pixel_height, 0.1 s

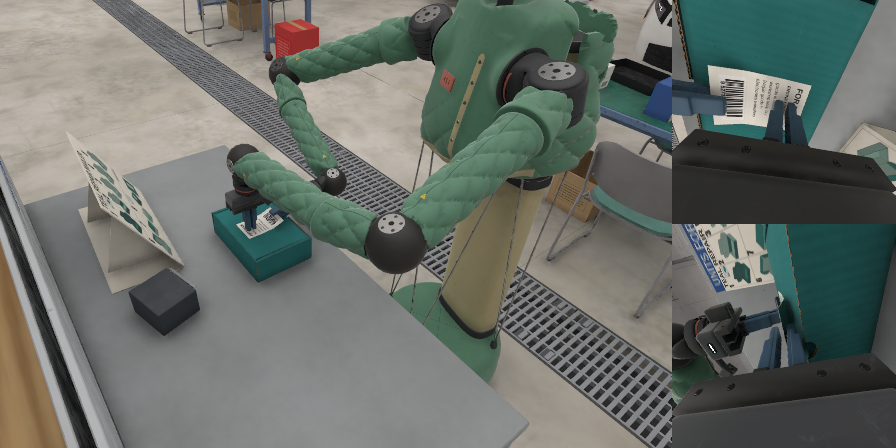R -144 847 1090, -79 17 -59, 13 99 10, 10. L -208 851 1041, 0 100 0, -80 0 -60, 5. Base. Camera 939, 2 63 78, 100 -4 0

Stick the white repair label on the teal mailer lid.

R274213092500500500505 L250225083500500500502 B500500500
